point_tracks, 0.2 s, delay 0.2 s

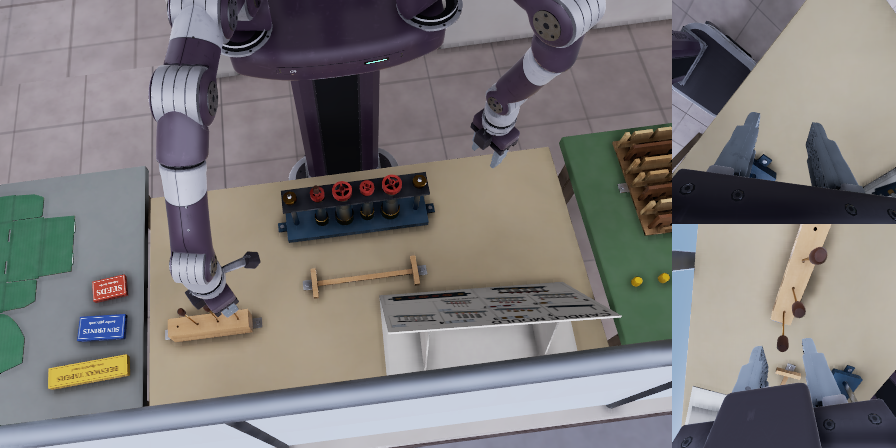R -223 153 1211, 5 39 92, -60 -72 34, 39. L 347 -164 1399, 5 40 92, 61 72 -35, 50. Base. Camera 2162, -5 -40 -91
0: (207.9, 281.8, 1.100)
1: (230.8, 311.2, 1.201)
2: (215.0, 288.6, 1.221)
10: (496.1, 123.0, 1.289)
11: (496.9, 162.0, 1.387)
12: (475.8, 141.5, 1.411)
base: (0.000, 0.000, 0.000)

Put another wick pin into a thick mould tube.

0: (210.6, 283.5, 1.112)
1: (233.1, 312.7, 1.212)
2: (217.3, 290.3, 1.232)
10: (496.3, 123.0, 1.289)
11: (496.9, 162.0, 1.387)
12: (475.9, 141.5, 1.411)
